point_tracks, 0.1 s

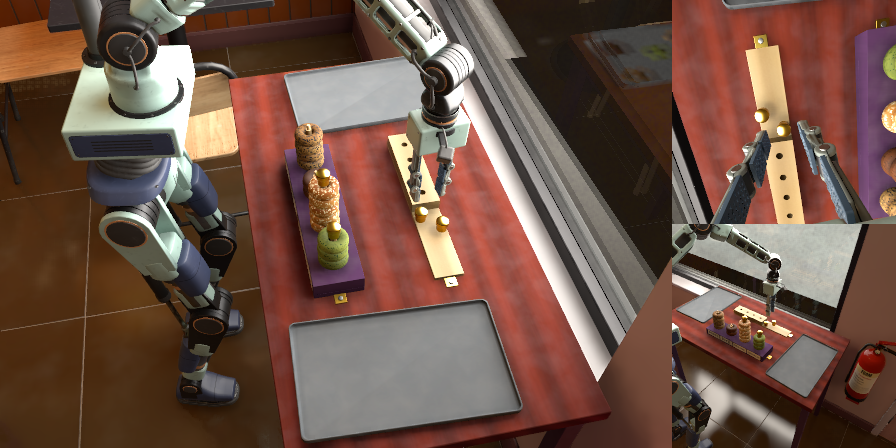R 179 -71 1341, -1 65 76, -95 23 -20, 40. Base. Camera 1113, -1 -64 -76
0: (434.4, 141.0, 1.249)
1: (441.5, 183.1, 1.347)
2: (412.7, 189.9, 1.335)
base: (0.000, 0.000, 0.000)

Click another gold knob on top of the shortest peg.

0: (447.3, 153.9, 1.276)
1: (454.0, 194.3, 1.374)
2: (425.9, 201.2, 1.362)
